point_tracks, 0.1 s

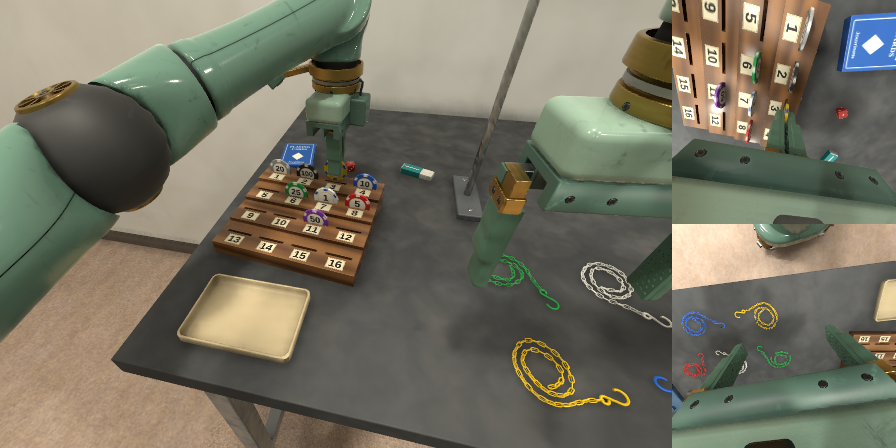R 170 37 228, 0 75 66, -100 -6 7, 110. L 0 -93 488, 0 75 66, 31 -63 71, 2. Camera 325, 0 -75 -66
0: (684.5, 113.4, 0.149)
1: (656.6, 279.3, 0.223)
2: (473.2, 266.2, 0.232)
10: (335.2, 86.5, 0.409)
11: (337.1, 161.6, 0.496)
12: (332.9, 168.5, 0.480)

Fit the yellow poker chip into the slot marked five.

0: (684.2, 113.2, 0.148)
1: (656.4, 279.2, 0.223)
2: (472.9, 266.2, 0.232)
10: (324.0, 73.6, 0.396)
11: (327.9, 153.4, 0.483)
12: (323.6, 159.5, 0.468)
